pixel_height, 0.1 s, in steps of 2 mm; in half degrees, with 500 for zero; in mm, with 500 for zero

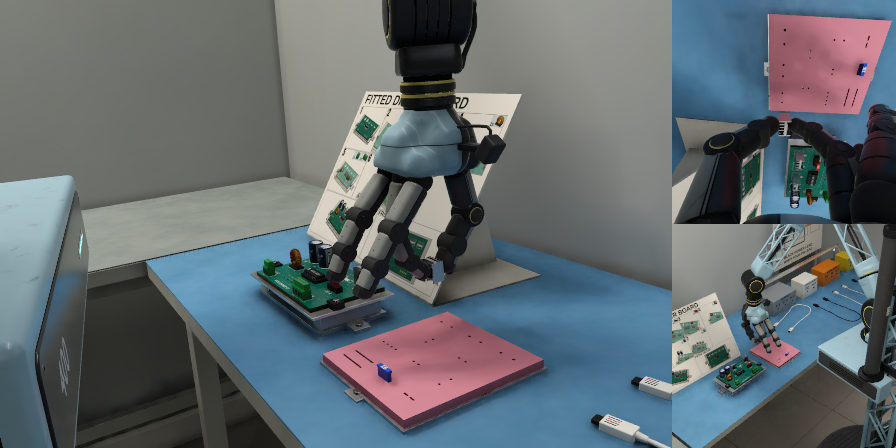R 98 226 637, 0 100 0, -87 0 -49, 11, tips 0 -18 176, 30 113 166, 0 17 178, -30 112 166. Camera 1098, -2 27 96, 100 7 0

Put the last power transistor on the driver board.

R396241441500500500489t500502499i500500499m500496499r500499500
